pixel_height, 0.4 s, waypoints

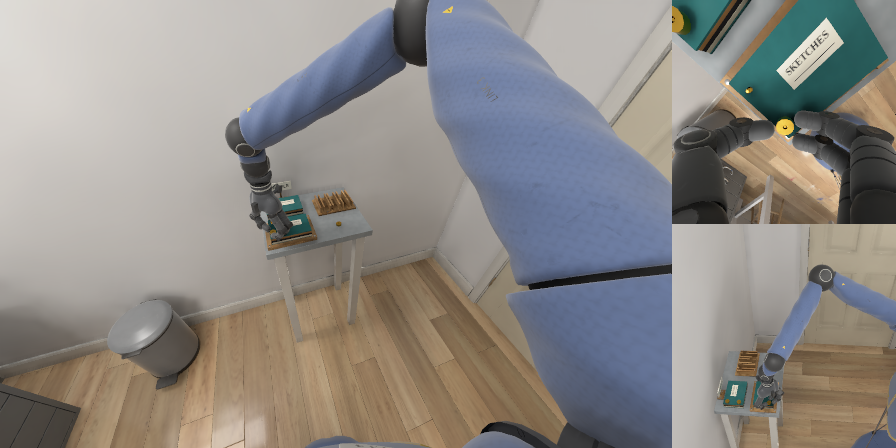R -225 540 585, 0 100 0, 87 1 -49, 22, tips 0 -23 158, 15 21 160, -15 21 160. Base. Camera 588, 0 65 76, 100 0 0

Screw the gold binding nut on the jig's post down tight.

R272232048501403500499t500501500i500500500m500500500 B500500500
